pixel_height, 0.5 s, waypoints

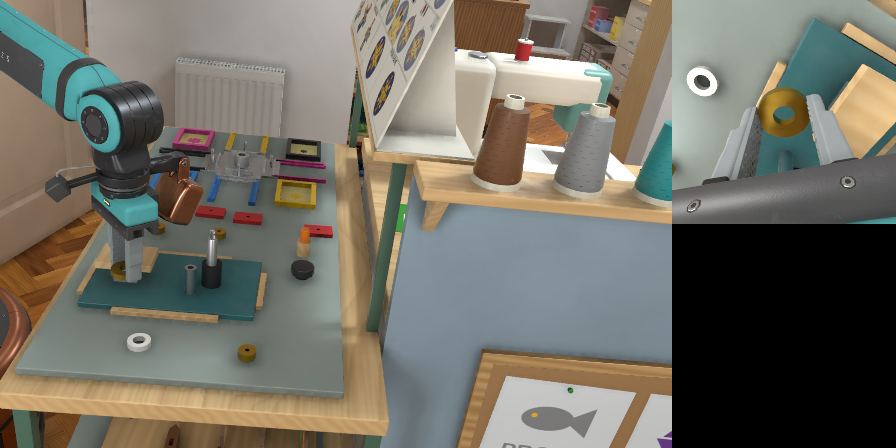R -245 530 826, -1 100 0, -66 -1 75, 38. Camera 620, 5 46 89, 99 -11 0

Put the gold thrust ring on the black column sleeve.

R206214147500502499462
